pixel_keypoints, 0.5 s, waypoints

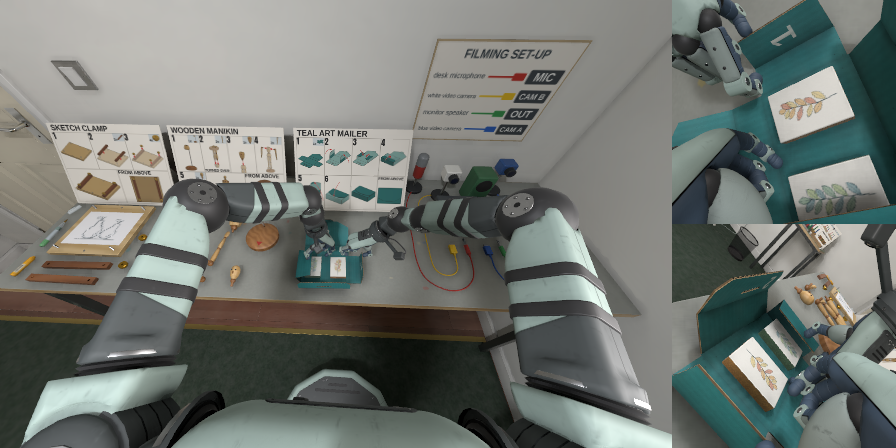R 61 103 721, -9 63 77, -100 -6 -7, 29, tips 13 11 90, 13 69 91, 5 36 63, -8 34 56. L -61 106 735, -43 74 52, -76 2 -65, 42, tips 12 -2 99, 13 -77 99, 5 -37 62, -8 -34 56. Base. Camera 665, 0 -63 -78

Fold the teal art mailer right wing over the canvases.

R529514509531547508513546507t500499499i500500500m500500500r500500500 L496510508471550501489547510t500500499i501486499m500500500r500500500 B500500500
